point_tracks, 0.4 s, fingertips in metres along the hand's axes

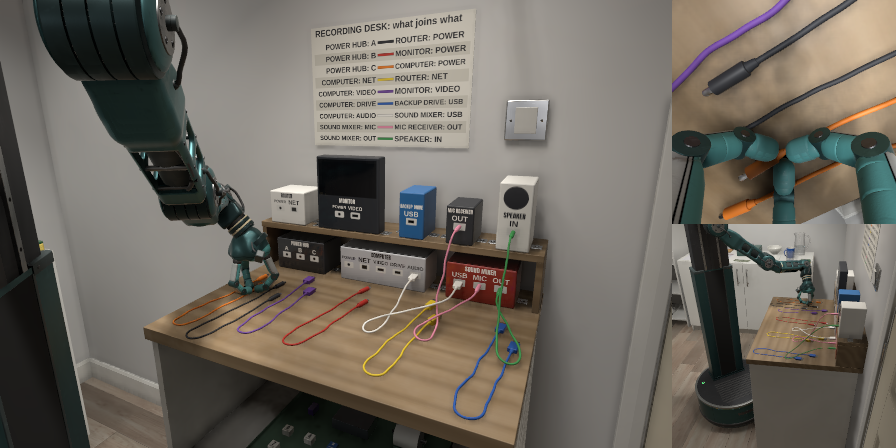R -204 166 1057, 2 97 26, -100 0 7, 10, tips 0 -14 136, 10 6 136, -12 7 137. Base. Camera 430, -2 -97 -26
0: (247.8, 244.3, 1.027)
1: (257.2, 291.5, 1.056)
2: (245.3, 291.4, 1.058)
3 thumb: (0.000, -0.014, 0.136)
4 index: (0.010, 0.006, 0.136)
5 middle: (-0.012, 0.007, 0.137)
base: (0.000, 0.000, 0.000)

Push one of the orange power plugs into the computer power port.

0: (246.7, 245.5, 1.024)
1: (255.6, 292.0, 1.058)
2: (247.5, 292.0, 1.059)
3 thumb: (0.000, -0.009, 0.134)
4 index: (0.007, 0.005, 0.134)
5 middle: (-0.006, 0.003, 0.133)
